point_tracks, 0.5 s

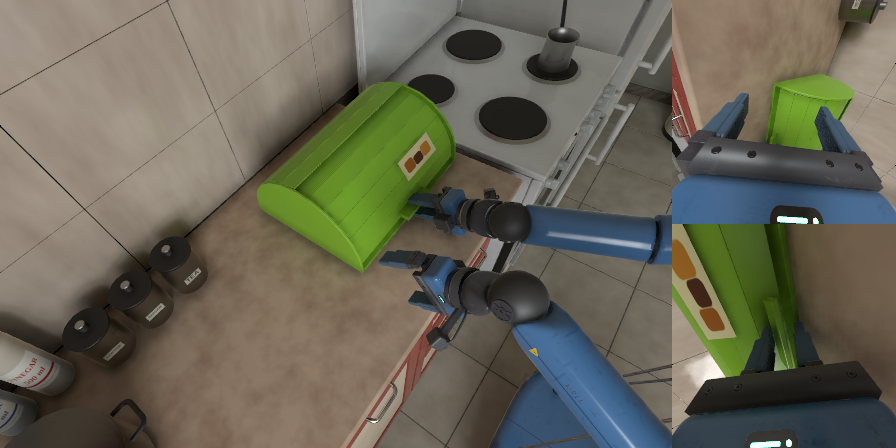R 190 -44 913, -62 -18 76, 43 74 52, 29. L 122 100 714, -54 0 84, -56 -74 -37, 94. Camera 764, -11 -58 -81
0: (461.8, 212.4, 0.822)
1: (413.5, 195.9, 0.900)
2: (420.3, 212.2, 0.926)
10: (455.1, 287.0, 0.614)
11: (386.0, 255.7, 0.694)
12: (417.5, 299.0, 0.735)

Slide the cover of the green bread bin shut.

0: (483.1, 211.4, 0.780)
1: (428.7, 189.8, 0.853)
2: (439.7, 216.8, 0.893)
10: (455.2, 287.1, 0.614)
11: (386.0, 255.7, 0.693)
12: (417.5, 299.0, 0.735)
